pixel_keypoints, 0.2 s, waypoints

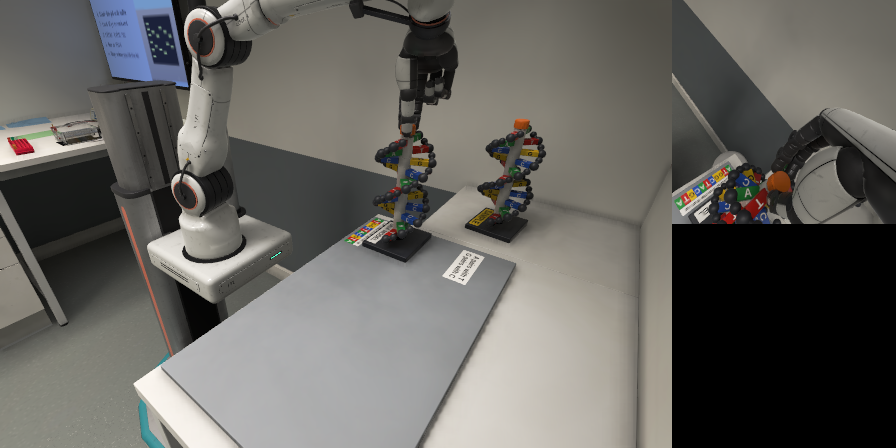R 151 -209 726, -1 87 49, 27 -47 84, 22, tips 21 45 176, 34 88 178, 9 90 177, -14 57 89, -30 56 81. Base. Camera 1373, -1 -88 -48

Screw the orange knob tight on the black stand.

R576256501566352515574348487t502516495i498490497m500493497r500501495l500502496 B500500500
